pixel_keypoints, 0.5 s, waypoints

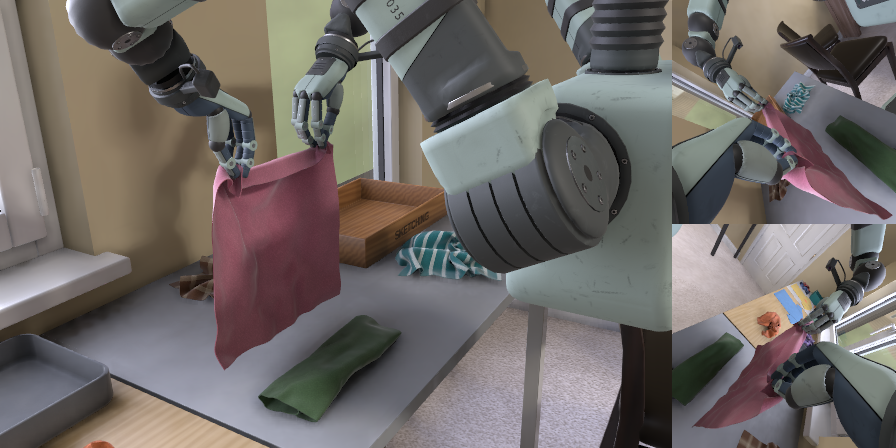R -19 -122 916, 1 95 30, -59 25 -77, 0, tips 13 40 101, 18 47 104, 3 49 104, -10 44 102. L -123 -65 767, 8 93 36, -54 35 -77, 0, tips 14 -39 102, 18 -49 105, 3 -48 104, -11 -44 102. Base. Camera 1223, -4 -94 -33

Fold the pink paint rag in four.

R487264505t502512494i499491496m501496498r500500500 L387292506394444504408435508t501486493i498510496m500504498r500499500 B501500500
